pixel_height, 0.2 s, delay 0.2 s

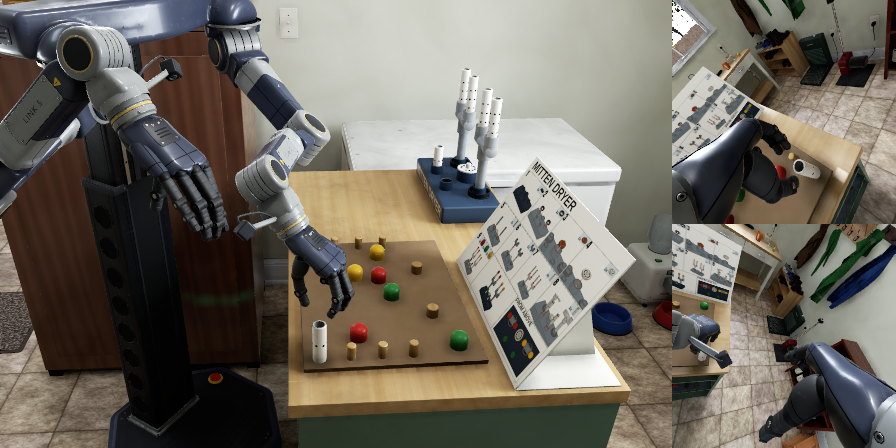R -202 387 731, 0 100 0, 86 0 -52, 96, tips 15 -12 123, 21 106 124, 4 106 125, -13 107 122, -28 104 102. L -24 624 850, 0 100 0, -90 0 43, 40, tips 15 -19 124, 24 -74 125, 6 -74 125, -10 -40 66, -21 -39 59. Base. Camera 756, 0 48 88, 100 -1 0

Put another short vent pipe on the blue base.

R186213370 L319314110500500500492t501495500i499502500m500502500r500500500l500500500 B500500500
